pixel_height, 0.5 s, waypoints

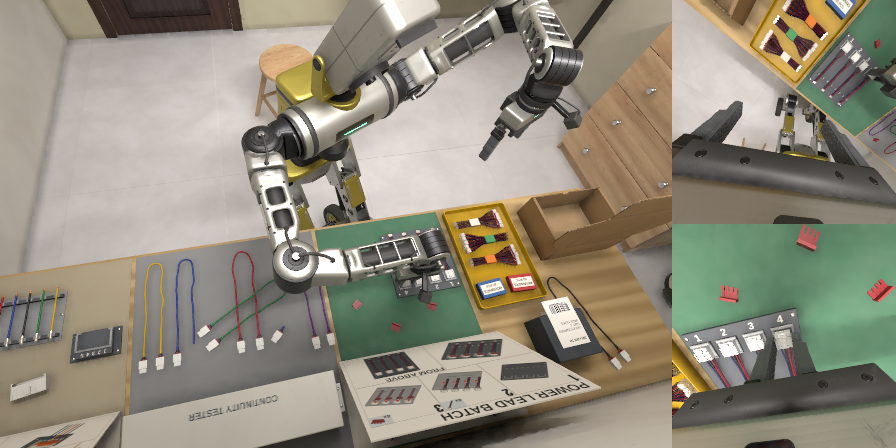R 255 873 308, 0 100 0, -98 0 -20, 23. L 434 609 554, 0 100 0, -79 0 -61, 110. Base. Camera 914, 7 88 47, 100 -8 0

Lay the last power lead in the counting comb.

R405279035500500500477 L501142305 B500500500
